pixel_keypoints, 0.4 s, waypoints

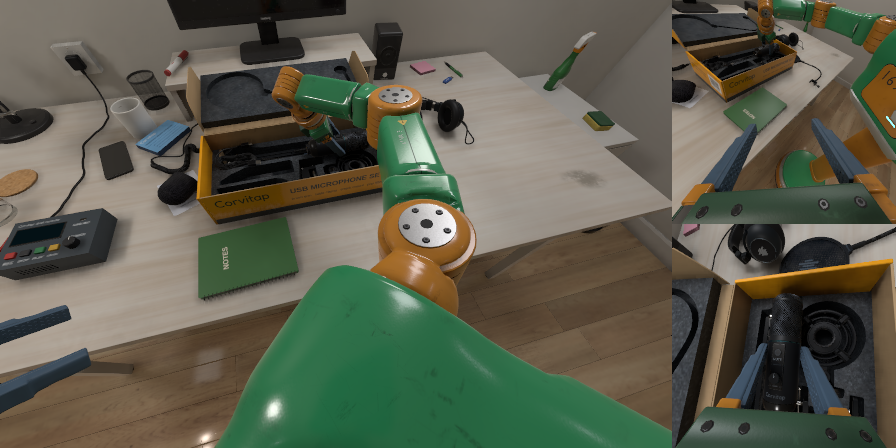R 5 -215 644, 38 11 92, 24 95 -21, 47. L -287 120 256, 59 -21 78, 80 29 -53, 80. Camera 518, 0 -53 -84

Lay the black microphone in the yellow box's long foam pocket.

R479324423492347441501374447 L077818504239709503220632502
